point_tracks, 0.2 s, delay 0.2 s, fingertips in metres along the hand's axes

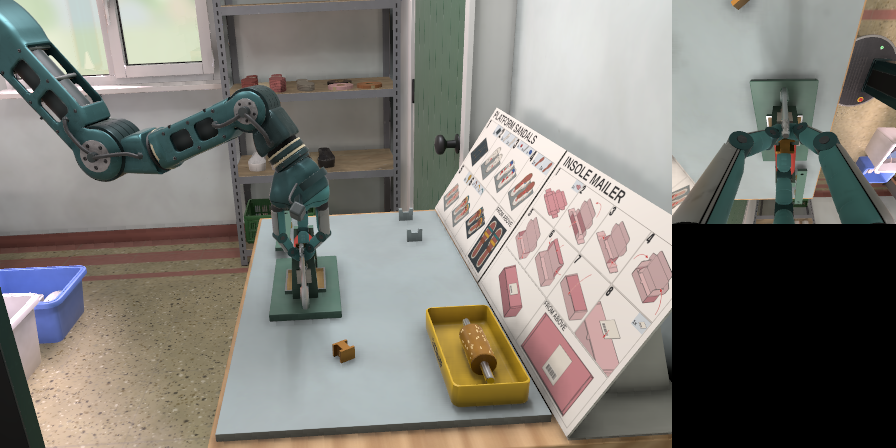R -54 43 963, 3 87 49, -88 -21 42, 14, tips 0 -6 153, 6 3 153, -29 16 151. Base. Camera 1413, -4 -93 -37
0: (298.0, 183.1, 0.904)
1: (311.0, 251.6, 0.956)
2: (293.4, 246.9, 0.970)
3 thumb: (0.000, -0.006, 0.153)
4 index: (0.006, 0.003, 0.153)
5 middle: (-0.029, 0.016, 0.151)
base: (0.000, 0.000, 0.000)

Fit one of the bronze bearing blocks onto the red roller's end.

0: (298.1, 187.6, 0.907)
1: (310.3, 255.5, 0.959)
2: (294.2, 251.1, 0.972)
3 thumb: (0.000, 0.010, 0.143)
4 index: (-0.015, -0.008, 0.139)
5 middle: (-0.012, 0.007, 0.145)
